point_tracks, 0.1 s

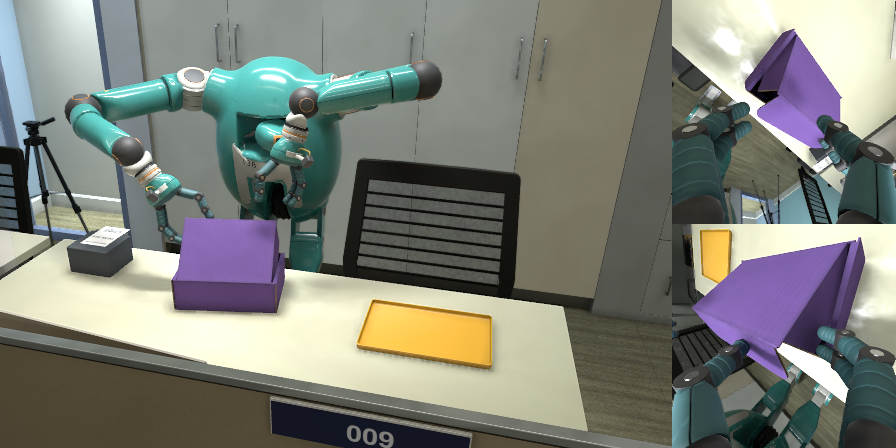R -349 6 1444, 62 76 19, -78 61 13, 75, tips 0 -47 145, 12 45 147, -12 45 147. L -146 -63 1408, -31 92 24, -73 -7 -68, 74, tips 0 46 145, 12 -45 146, -12 -45 146. Base. Camera 762, 2 -91 -41
0: (159.4, 187.7, 1.421)
1: (207.2, 213.7, 1.438)
2: (178.1, 237.2, 1.450)
3: (0.000, -0.047, 0.145)
4: (0.012, 0.045, 0.147)
5: (-0.012, 0.045, 0.147)
10: (288.7, 149.2, 1.379)
11: (257.9, 194.8, 1.376)
12: (289.2, 198.7, 1.440)
13: (0.000, 0.046, 0.145)
14: (0.012, -0.045, 0.146)
15: (-0.012, -0.045, 0.146)
base: (0.000, 0.000, 0.000)

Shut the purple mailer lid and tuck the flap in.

0: (159.7, 188.2, 1.421)
1: (207.0, 214.7, 1.438)
2: (178.3, 237.6, 1.450)
3: (0.000, -0.044, 0.145)
10: (278.4, 150.3, 1.375)
11: (252.0, 198.8, 1.372)
12: (281.4, 198.5, 1.443)
13: (0.000, 0.045, 0.146)
